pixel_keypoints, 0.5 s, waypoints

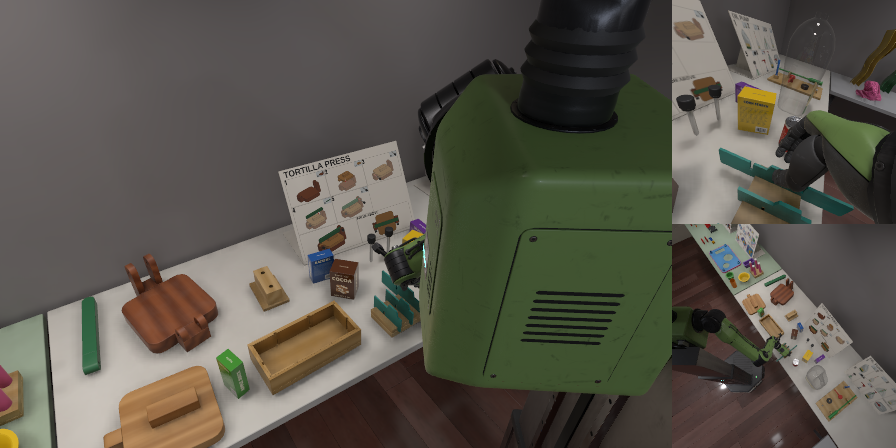R 196 158 1175, -14 60 79, 82 -38 43, 18, tips 15 30 124, 24 63 126, 6 63 125, -10 40 66. Base. Camera 1668, -3 -81 -59

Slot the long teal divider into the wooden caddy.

R585561515566602512577593512t500501500i500500499m500500500r500500500 B500500500
